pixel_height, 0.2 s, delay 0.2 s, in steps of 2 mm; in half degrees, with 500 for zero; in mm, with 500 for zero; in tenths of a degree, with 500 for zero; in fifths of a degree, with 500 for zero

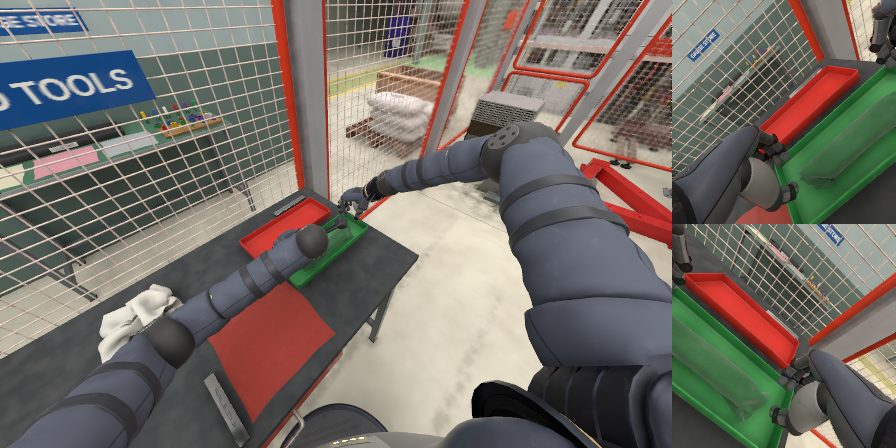R 48 547 589, -6 100 7, -79 -8 61, 30, tips 15 24 124, 21 69 125, 4 69 125, -13 70 122, -27 72 109. L -118 545 411, -6 100 7, 63 9 -77, 30, tips 15 -24 124, 21 -69 125, 4 -70 126, -13 -70 122, -27 -72 109. Base. Head -15 45. Camera 1479, 0 71 71, 100 0 0

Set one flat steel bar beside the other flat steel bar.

R348214468500501500500t500500500i500500500m500500500r500500500l500500500 L292257471499507500500t500500500i500500500m500500500r500500500l500500500 B500500500 E500500
